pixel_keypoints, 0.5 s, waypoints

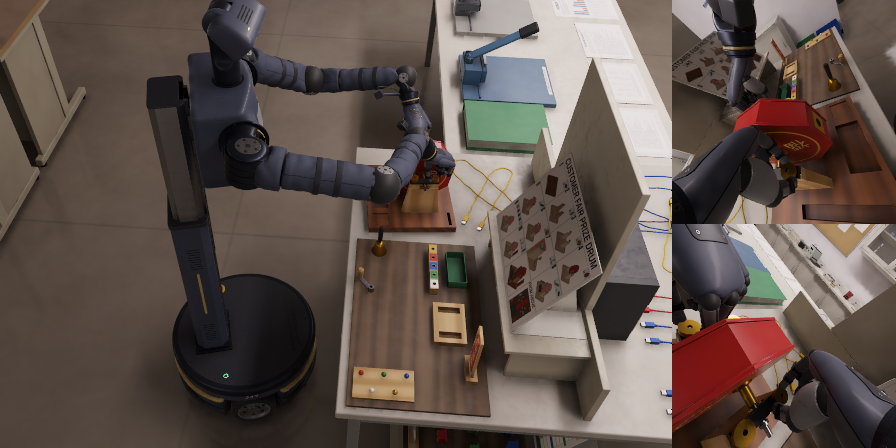R 309 -147 2020, -2 69 72, 89 -32 32, 9, tips 13 30 124, 16 63 125, 7 44 66, -10 40 58, -21 40 53. L 243 -254 2121, -2 69 73, -39 -67 63, 8, tips 16 -31 124, 16 -63 125, 7 -44 65, -10 -41 58, -21 -40 52. Base. Camera 1535, 2 -69 -73

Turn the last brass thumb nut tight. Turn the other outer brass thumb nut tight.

R603383500593431498603424501t500497500i500503500m500500501r500501499l500500500 L577338500570378501576387498t500503500i500497500m500500500r500500501l501500500 B500500500
